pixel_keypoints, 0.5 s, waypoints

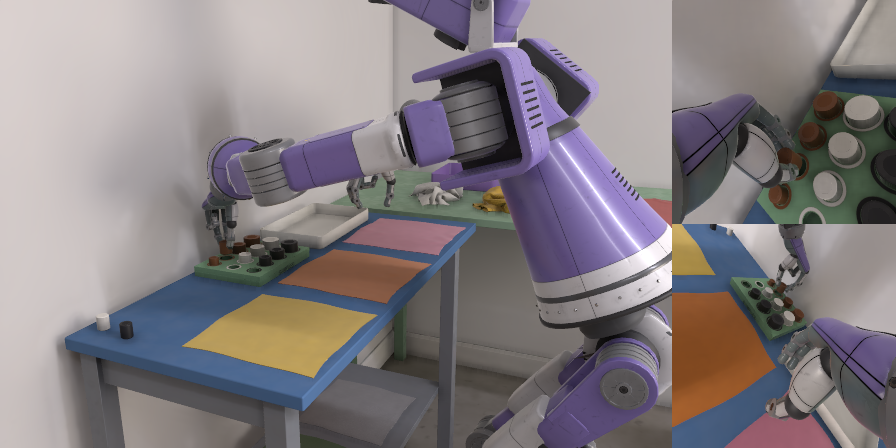R 87 -52 1492, 2 96 28, -100 3 -4, 50, tips 15 14 124, 23 79 125, 6 79 125, -10 40 66. L -247 38 1424, 2 96 27, 50 22 -84, 19, tips 15 -28 124, 24 -60 126, 6 -65 126, -10 -43 56. Base. Camera 484, -2 -96 -27

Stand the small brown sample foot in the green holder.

R535391500551465500519466500t500500500i500500500r500500500 L387449501391529505388524496t501487496i499507498m500507498r500501500 B500500500
